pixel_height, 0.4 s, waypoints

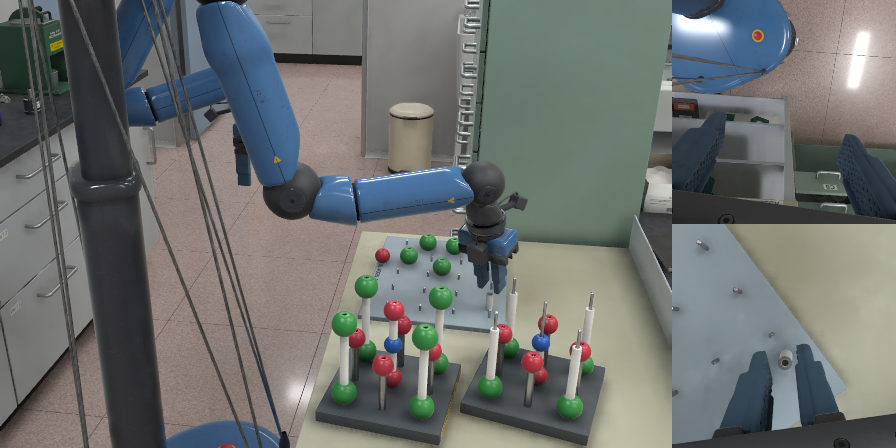R 286 691 1293, 18 96 22, 77 0 -63, 23. L -186 613 1666, 0 100 0, 27 0 96, 94. Base. Camera 761, 0 41 91, 100 0 0

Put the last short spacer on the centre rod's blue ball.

R488297036
